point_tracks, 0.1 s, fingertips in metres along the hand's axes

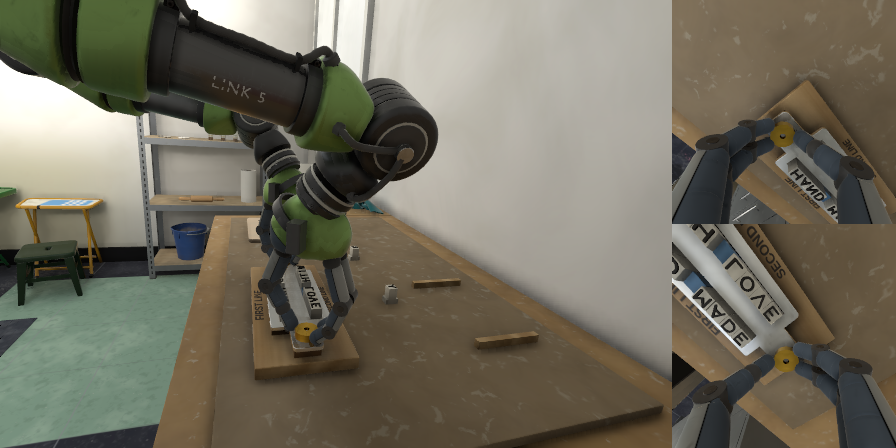R -36 116 394, -7 96 27, 95 15 -28, 20, tips 0 -19 145, 12 18 146, -12 18 146. L -90 54 603, -7 96 27, 86 20 -47, 19, tips 0 19 145, 12 -19 146, -12 -17 146. Base. Camera 1080, 7 -96 -27
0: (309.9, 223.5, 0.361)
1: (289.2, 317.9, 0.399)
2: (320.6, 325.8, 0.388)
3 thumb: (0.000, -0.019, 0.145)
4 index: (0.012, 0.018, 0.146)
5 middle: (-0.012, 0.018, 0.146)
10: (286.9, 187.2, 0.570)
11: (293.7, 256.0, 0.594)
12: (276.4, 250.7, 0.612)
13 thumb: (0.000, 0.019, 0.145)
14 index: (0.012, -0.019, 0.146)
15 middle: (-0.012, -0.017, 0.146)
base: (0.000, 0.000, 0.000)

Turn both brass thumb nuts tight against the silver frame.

0: (310.7, 224.2, 0.362)
1: (298.5, 318.1, 0.401)
2: (312.9, 326.5, 0.387)
3 thumb: (0.000, -0.009, 0.141)
4 index: (0.012, 0.011, 0.144)
5 middle: (-0.012, 0.011, 0.144)
10: (286.1, 187.5, 0.571)
11: (287.5, 255.6, 0.595)
12: (281.2, 251.4, 0.612)
13 thumb: (0.000, 0.009, 0.141)
14 index: (0.012, -0.012, 0.144)
15 middle: (-0.012, -0.011, 0.144)
